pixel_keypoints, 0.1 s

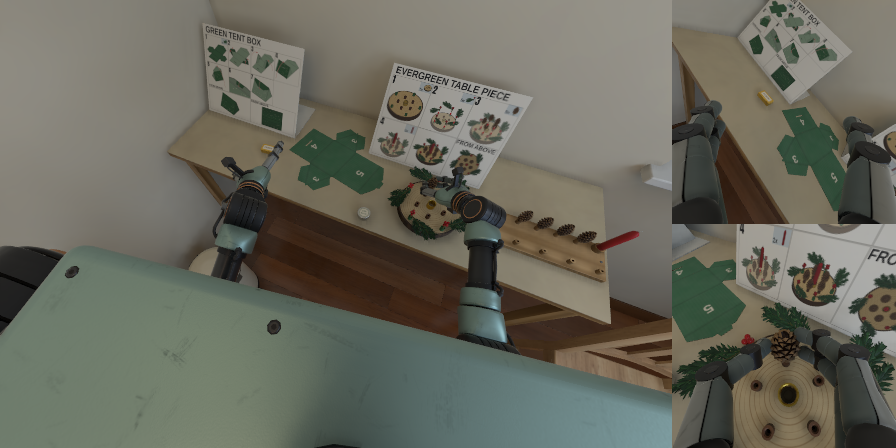R 304 -127 780, -15 -45 88, 98 -17 8, 24, tips 0 -21 145, 12 18 146, -12 22 147. L -211 -172 678, -12 -64 76, 83 -49 -28, 126, tips 0 75 145, 12 -74 147, -12 -74 147. Base. Camera 735, 0 -46 -89

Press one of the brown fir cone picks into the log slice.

R617459499590439500600437499t500517493i500487495m500483494 L417439500443382500404427500
